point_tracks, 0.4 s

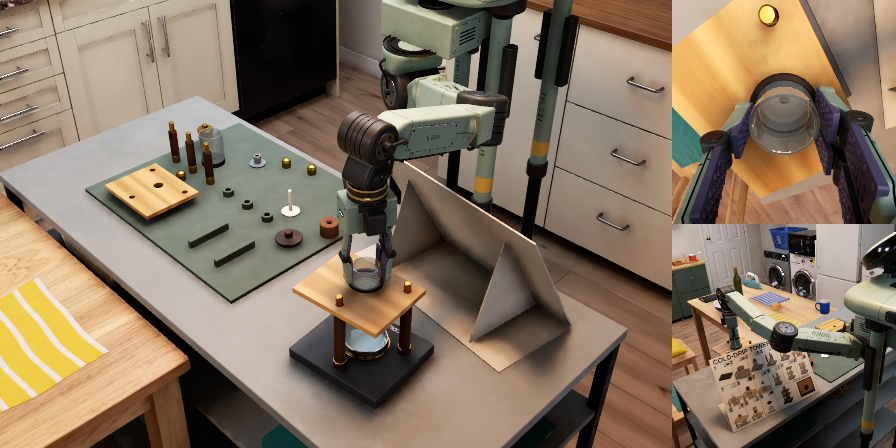R 50 73 1321, 1 81 58, 95 -19 25, 48. Base. Camera 1828, -1 -81 -58
0: (365.8, 207.4, 1.251)
1: (345.4, 271.3, 1.313)
2: (384.1, 262.8, 1.330)
base: (0.000, 0.000, 0.000)

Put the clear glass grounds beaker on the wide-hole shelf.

0: (366.1, 208.8, 1.254)
1: (348.3, 271.9, 1.316)
2: (381.8, 264.6, 1.331)
